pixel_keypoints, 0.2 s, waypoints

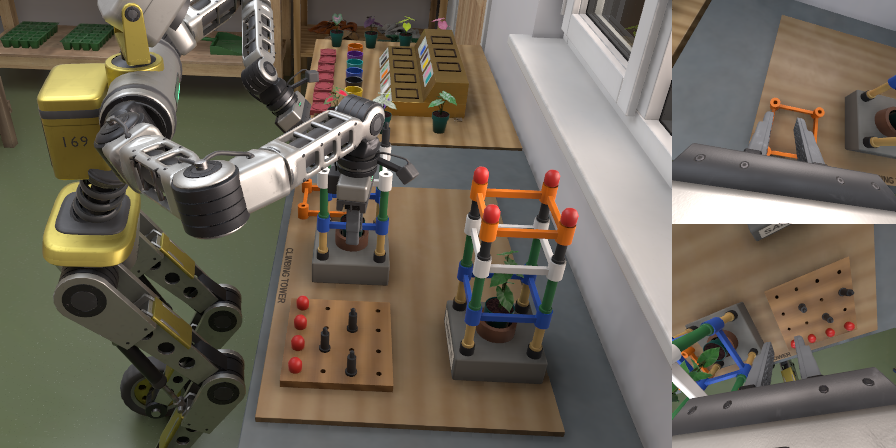R 31 12 1149, -2 83 56, -17 55 -82, 30. L -28 -179 1530, 65 65 40, -4 56 -83, 30. Base. Camera 854, 3 -83 -56

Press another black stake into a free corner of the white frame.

R520464501519541500515566500 L451323500486388500487372500 B500500500
